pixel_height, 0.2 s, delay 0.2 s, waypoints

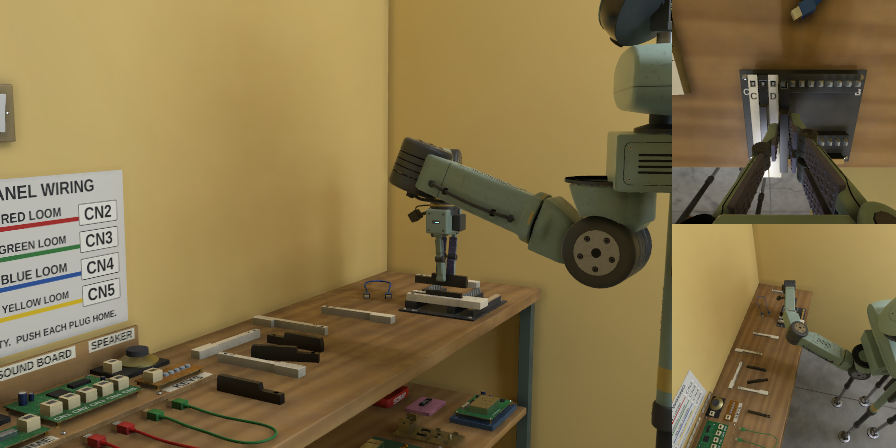R 242 356 1786, 1 100 0, 53 0 85, 11. Base. Camera 440, 0 14 99, 100 0 0

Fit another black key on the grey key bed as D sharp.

R442273081501500500489
